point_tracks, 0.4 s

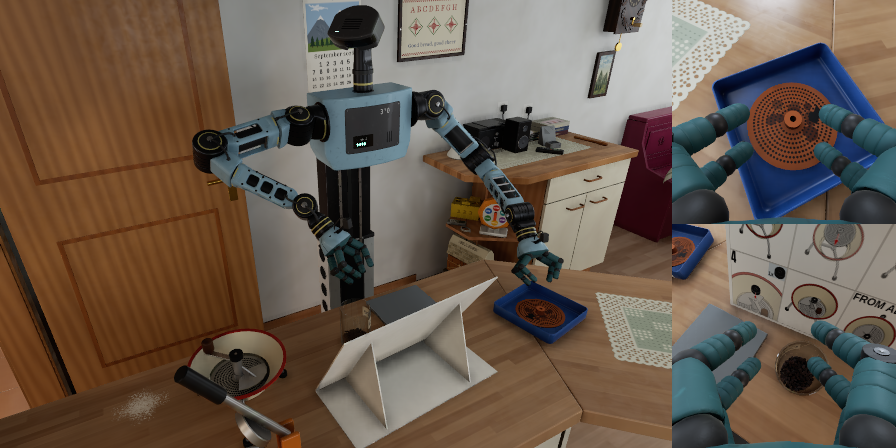R 61 123 1180, 64 76 -8, -57 40 -72, 45, tips 19 -30 131, 19 31 131, -19 30 131, -19 -30 130. L 608 171 1325, 17 92 -35, -98 12 -15, 51, tips 19 34 117, 19 -34 117, -19 -34 117, -19 34 117. Base. Camera 1765, -4 -89 -45
0: (328.8, 235.1, 1.190)
1: (364.5, 264.4, 1.203)
2: (351.5, 276.1, 1.157)
3: (0.019, -0.030, 0.131)
4: (0.019, 0.031, 0.131)
5: (-0.019, 0.030, 0.131)
6: (-0.019, -0.030, 0.130)
10: (528.8, 242.9, 1.366)
11: (530.6, 282.8, 1.319)
12: (552.7, 279.4, 1.330)
13: (0.019, 0.034, 0.117)
14: (0.019, -0.034, 0.117)
15: (-0.019, -0.034, 0.117)
16: (-0.019, 0.034, 0.117)
base: (0.000, 0.000, 0.000)

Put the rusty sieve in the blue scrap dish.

0: (328.9, 235.0, 1.190)
1: (364.7, 264.3, 1.203)
2: (351.5, 276.1, 1.156)
4: (0.019, 0.030, 0.131)
6: (-0.019, -0.029, 0.130)
10: (523.4, 223.2, 1.404)
11: (524.5, 261.3, 1.356)
12: (546.4, 258.3, 1.367)
15: (-0.019, -0.035, 0.117)
16: (-0.019, 0.034, 0.118)
